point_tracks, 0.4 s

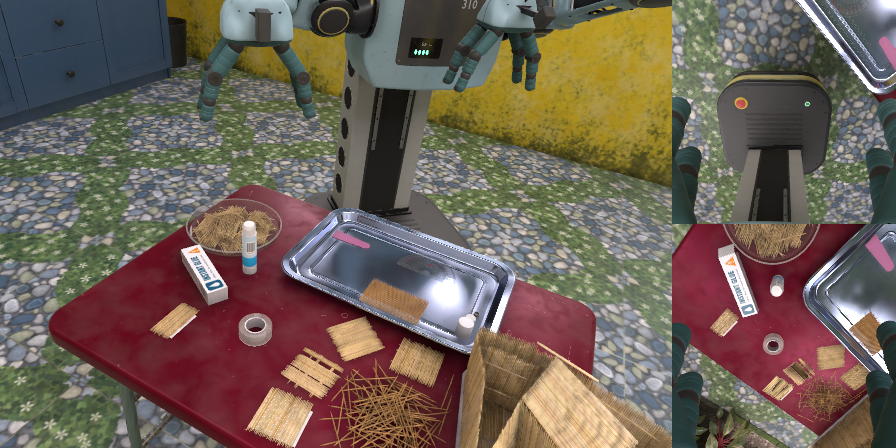R -103 -156 618, -9 82 57, 95 -10 30, 112, tips 19 -66 131, 19 66 131, -19 66 131, -19 -66 131. L 253 -237 778, -9 82 56, -95 10 -30, 112, tips 19 66 131, 19 -66 131, -19 -66 131, -19 66 131. Camera 514, 9 -82 -56
0: (255.5, 3.7, 0.550)
1: (203.6, 104.5, 0.599)
2: (304.7, 102.1, 0.638)
3: (0.019, -0.066, 0.131)
4: (0.019, 0.066, 0.131)
5: (-0.019, 0.066, 0.131)
6: (-0.019, -0.066, 0.131)
10: (511.6, -1.1, 0.710)
11: (454.3, 78.8, 0.758)
12: (523.0, 78.2, 0.797)
13: (0.019, 0.066, 0.131)
14: (0.019, -0.066, 0.131)
15: (-0.019, -0.066, 0.131)
16: (-0.019, 0.066, 0.131)

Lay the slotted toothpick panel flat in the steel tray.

0: (255.7, 12.1, 0.548)
1: (212.6, 111.2, 0.605)
2: (301.1, 110.7, 0.628)
3: (0.019, -0.054, 0.131)
4: (0.019, 0.054, 0.131)
5: (-0.019, 0.054, 0.131)
6: (-0.019, -0.054, 0.131)
